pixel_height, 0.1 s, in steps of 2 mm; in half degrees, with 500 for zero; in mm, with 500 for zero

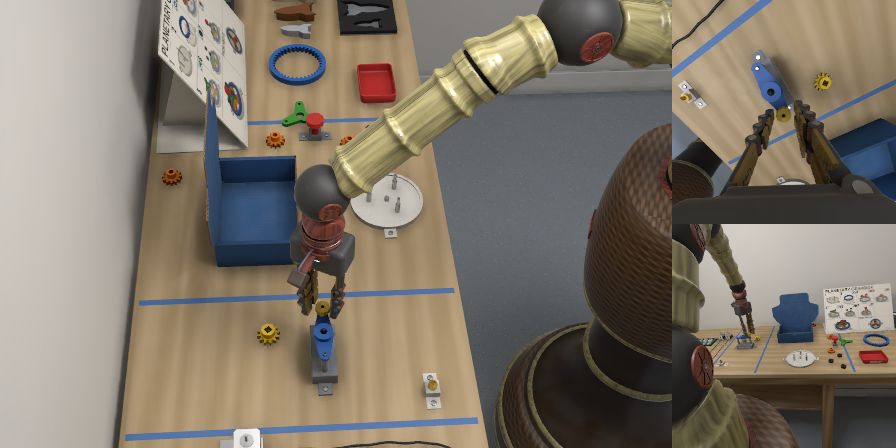R -4 1197 826, 0 100 0, -91 0 41, 33. Camera 2105, 1 77 64, 100 -2 0

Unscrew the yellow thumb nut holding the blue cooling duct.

R321302455500555500481
